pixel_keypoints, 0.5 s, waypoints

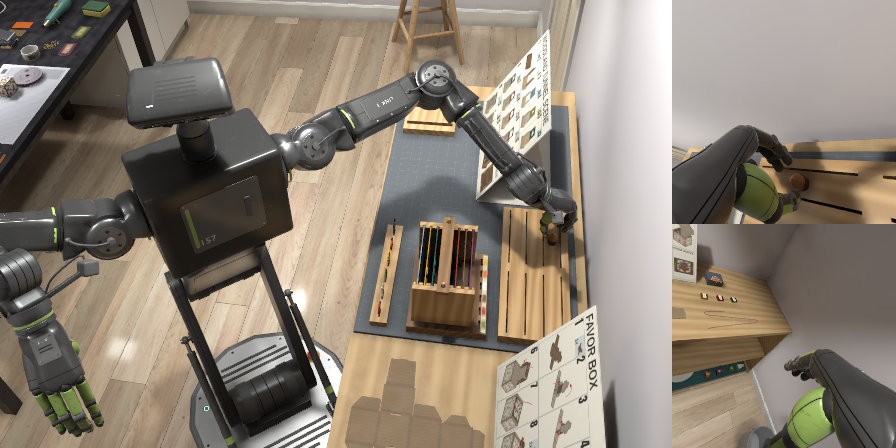R -398 266 1080, 7 67 74, 47 63 -62, 96, tips 15 -12 123, 21 106 124, 4 106 125, -13 107 122, -28 104 102. L 523 13 1630, 7 66 74, -92 34 -21, 30, tips 15 -25 124, 24 -70 125, 6 -70 125, -10 -40 66, -21 -39 60. Base. Camera 1332, -7 -67 -74

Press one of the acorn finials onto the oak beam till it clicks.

R222689500241707500259793500t500500500 L723465510707520510722511509t500499500i500503500m501501500r499500500l501500499 B500500500
